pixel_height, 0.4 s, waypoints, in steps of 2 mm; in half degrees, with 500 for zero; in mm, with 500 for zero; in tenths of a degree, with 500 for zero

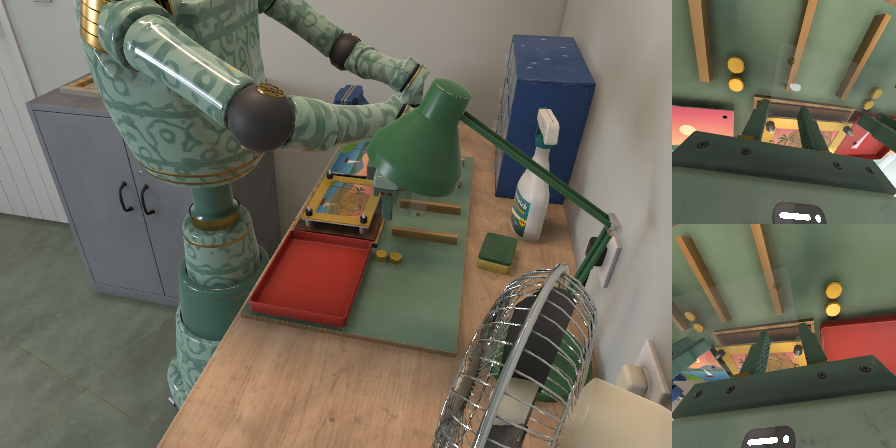R 104 556 897, 3 98 20, -25 20 -95, 41. L 145 556 1054, -5 98 -20, -25 -20 -95, 40. Base. Camera 1534, -1 56 83, 100 1 0

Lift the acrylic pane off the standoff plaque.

R421221474501500499499 L429184475499500499499 B500500500
